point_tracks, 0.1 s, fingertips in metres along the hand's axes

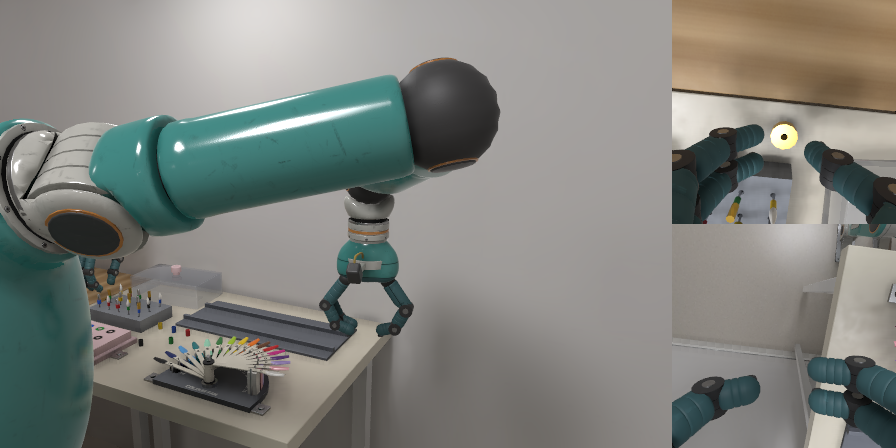R 45 165 800, -1 98 21, -97 -6 25, 30, tips 0 -24 130, 12 23 131, -12 23 130. L -533 132 1219, -1 97 24, 37 -22 90, 29, tips 0 24 146, 12 -22 147, -12 -22 147. Base. Camera 474, 1 -97 -23
0: (366.8, 255.9, 0.775)
1: (381.4, 335.0, 0.794)
2: (348.7, 331.1, 0.807)
3 thumb: (0.000, -0.024, 0.130)
4 index: (0.012, 0.023, 0.131)
5 middle: (-0.012, 0.023, 0.130)
10: (97.1, 229.8, 1.191)
11: (110.0, 277.3, 1.242)
12: (93.5, 284.0, 1.197)
13 thumb: (0.000, 0.024, 0.146)
14 index: (0.012, -0.022, 0.147)
15 middle: (-0.012, -0.022, 0.147)
base: (0.000, 0.000, 0.000)

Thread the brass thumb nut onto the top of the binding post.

0: (366.7, 256.0, 0.775)
1: (381.3, 335.1, 0.794)
2: (348.7, 331.2, 0.807)
5 middle: (-0.012, 0.024, 0.131)
10: (99.7, 235.9, 1.195)
11: (111.3, 282.8, 1.247)
12: (97.2, 290.0, 1.201)
13 thumb: (0.000, 0.024, 0.145)
